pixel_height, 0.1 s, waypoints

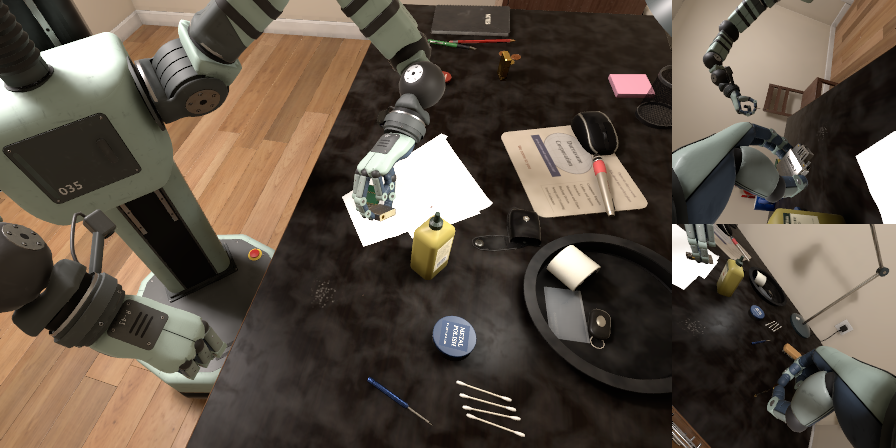R -189 418 148, 0 100 0, 97 0 -24, 0, tips 15 31 90, 16 44 92, 5 38 52, -9 36 47. L 21 499 404, 2 86 -51, 75 33 58, 31, tips 13 -18 105, 20 -61 105, 6 -61 106, -9 -36 47. Camera 603, -7 80 60, 100 9 0

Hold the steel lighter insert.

R198352186500501500501t500505498i501494496m500499501r500499501 L333238118479518494485t502475492i499512497m500512496r500501501
